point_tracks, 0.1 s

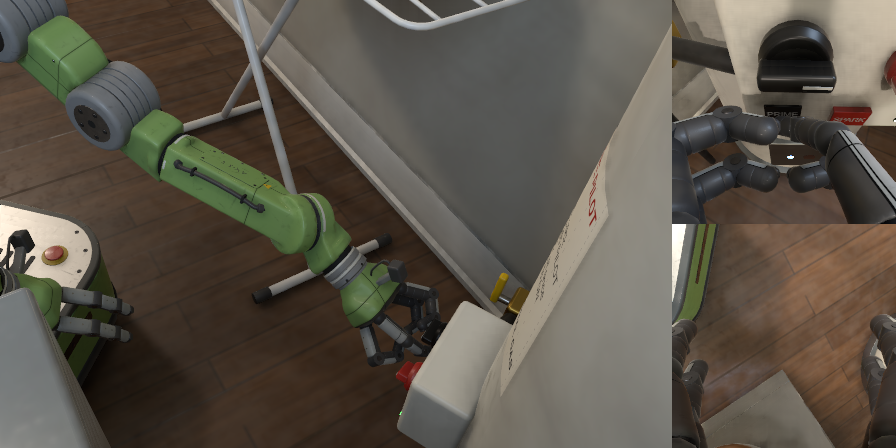R -351 141 827, 17 41 90, 98 -16 -11, 126, tips 18 -74 147, 18 74 147, -18 74 147, -18 -74 147. L 128 177 873, 70 71 8, -54 60 -58, 0, tips -1 -2 146, 18 -11 108, -18 -11 108, -18 11 108. Camera 1206, 7 -66 -75
0: (13.1, 303.0, 0.719)
1: (19.1, 337.5, 0.835)
2: (122.2, 321.4, 0.819)
3: (0.018, -0.074, 0.147)
4: (0.018, 0.074, 0.147)
5: (-0.018, 0.074, 0.147)
6: (-0.018, -0.074, 0.147)
10: (366.6, 289.4, 0.864)
11: (423.0, 354.6, 0.867)
12: (429.6, 344.3, 0.879)
13: (-0.001, -0.002, 0.146)
14: (0.018, -0.011, 0.108)
15: (-0.018, -0.011, 0.108)
16: (-0.018, 0.011, 0.108)

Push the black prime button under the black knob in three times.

0: (13.9, 303.6, 0.719)
1: (19.6, 337.9, 0.835)
2: (122.8, 321.9, 0.819)
10: (359.9, 285.0, 0.867)
11: (416.6, 349.8, 0.870)
12: (423.2, 339.6, 0.882)
13: (0.000, 0.002, 0.149)
14: (0.018, -0.012, 0.109)
